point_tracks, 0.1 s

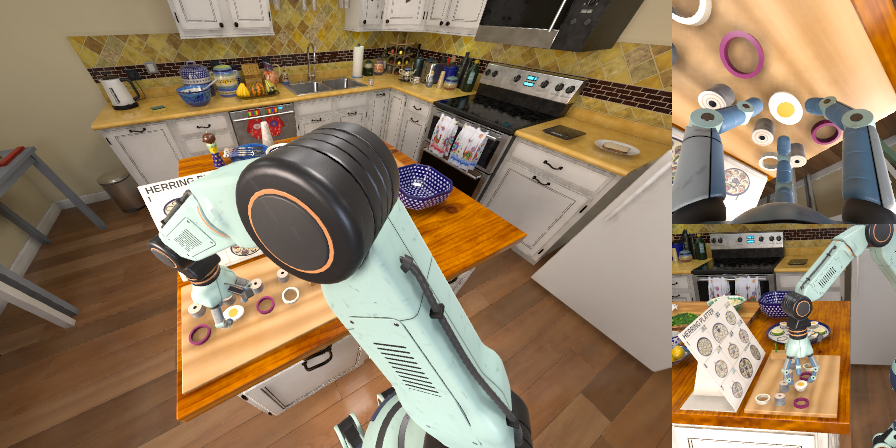R -272 214 576, 1 72 70, -74 47 -48, 56, tips 0 -36 147, 31 18 147, -31 18 147. Base. Camera 616, 0 -72 -70
0: (210.8, 281.2, 0.492)
1: (243.1, 296.8, 0.594)
2: (214.6, 316.1, 0.558)
3: (0.000, -0.036, 0.147)
4: (0.031, 0.018, 0.147)
5: (-0.031, 0.018, 0.147)
base: (0.000, 0.000, 0.000)

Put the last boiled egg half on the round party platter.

0: (213.7, 285.3, 0.504)
1: (243.3, 300.9, 0.604)
2: (218.8, 317.8, 0.572)
3: (0.000, -0.029, 0.147)
4: (0.026, 0.015, 0.147)
5: (-0.026, 0.015, 0.147)
